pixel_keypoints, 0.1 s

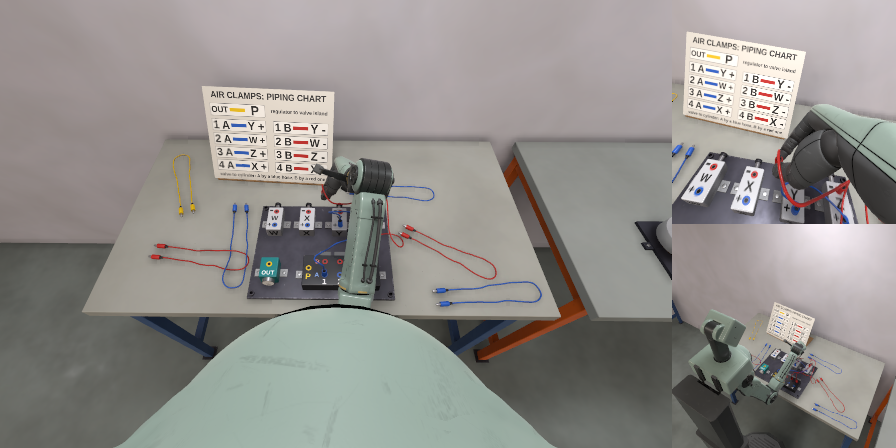R -27 -92 846, -45 46 76, 18 -79 59, 0, tips 19 42 149, 21 68 151, 8 54 76, -13 52 67. Base. Head 0 56. Camera 810, 0 -56 -83

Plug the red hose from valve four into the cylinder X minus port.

R505421527483460523484452523t503521492i504477491m500500500r500500500 B500500500
